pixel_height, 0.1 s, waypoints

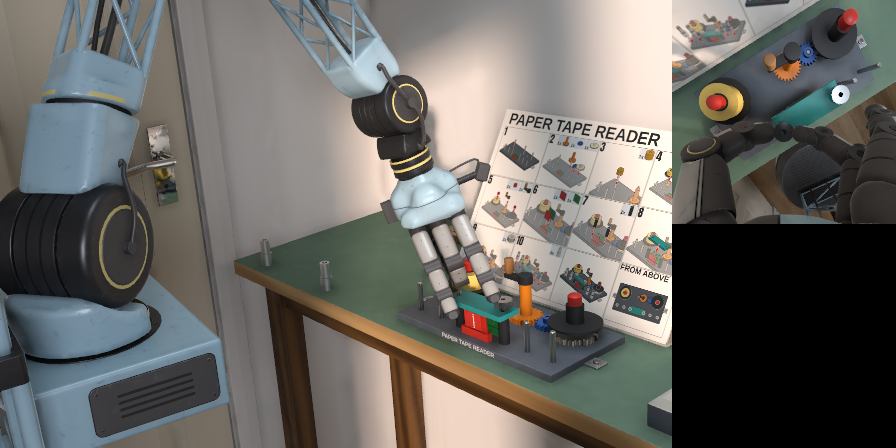R 132 534 1290, 30 95 -4, 5 -6 -100, 21, tips 0 -23 158, 30 110 168, 0 21 159, -30 110 168. Base. Camera 621, -3 32 95, 100 9 0

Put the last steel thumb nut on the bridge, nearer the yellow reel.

R458280084500500500486t500502499i500499501m500497498r500500500 B500500500
